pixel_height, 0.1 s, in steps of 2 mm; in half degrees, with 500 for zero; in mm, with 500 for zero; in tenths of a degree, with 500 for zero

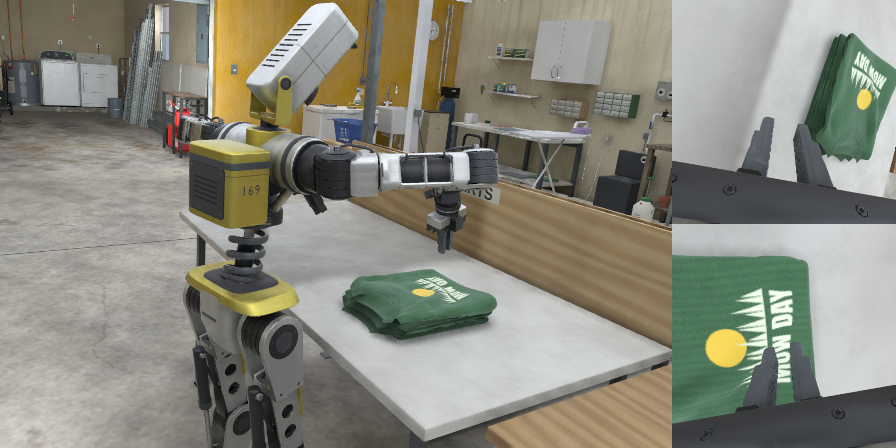R 344 482 1563, 12 95 29, 74 -28 61, 15. L -15 445 1741, 55 83 -9, 54 -44 -72, 22. Base. Camera 1465, 2 27 96, 100 -8 0

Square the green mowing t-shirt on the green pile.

R444246491 L308205514502511510500 B500500500
